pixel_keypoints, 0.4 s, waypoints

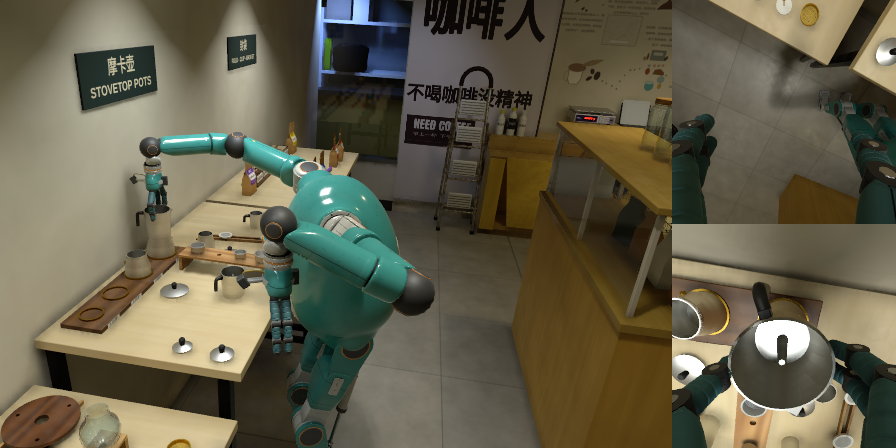R -641 -45 1818, -4 92 39, -3 -40 92, 83, tips 0 -53 145, 12 47 146, -12 47 146. L -123 217 1073, -5 92 38, -23 -38 89, 126, tips 0 75 145, 12 -74 147, -12 -74 147. Base. Camera 1734, 5 -92 -39

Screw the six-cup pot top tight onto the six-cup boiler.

R318433500311486510333476492t500528497i500479498m500479498 L442576500 B500500500
